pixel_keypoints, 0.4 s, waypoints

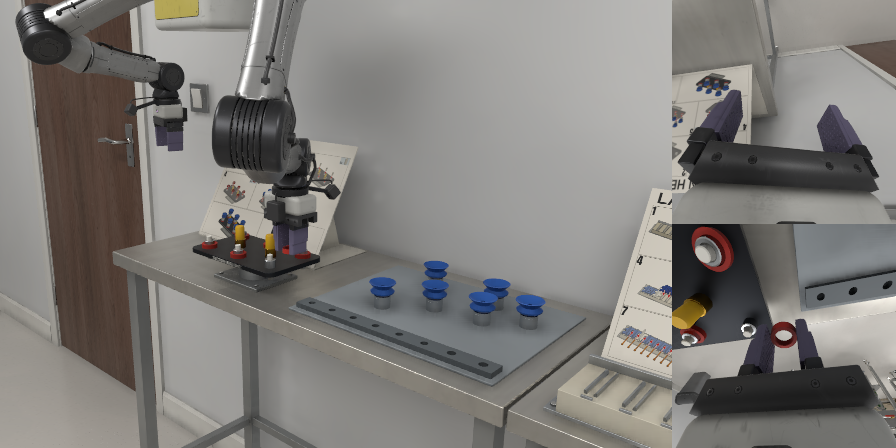R -88 41 1291, -1 97 26, 74 18 -65, 29. L -439 -212 1750, -1 97 26, -50 -23 83, 94. Base. Camera 489, 1 -97 -26

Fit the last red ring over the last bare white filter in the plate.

R432439524426524522441531525 L331310500 B500500500
